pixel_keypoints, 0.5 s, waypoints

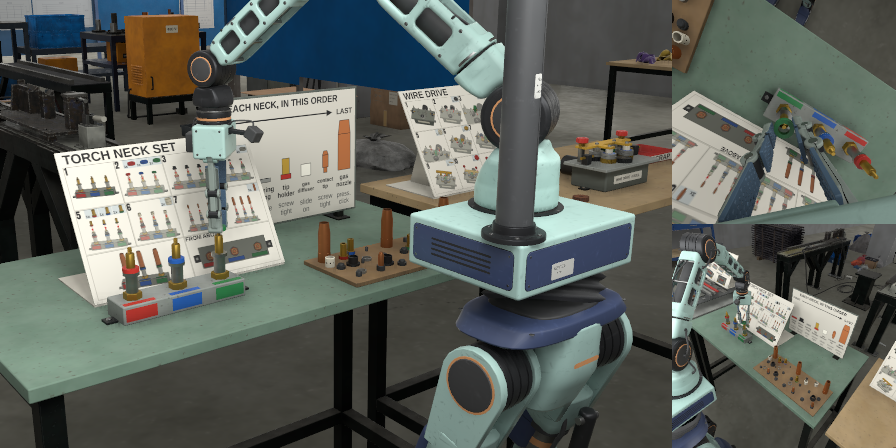R -222 -10 1609, 0 96 27, -11 27 -96, 28. Base. Camera 586, 0 -96 -28

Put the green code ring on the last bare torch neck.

R380427506385515503380524509 B500500499
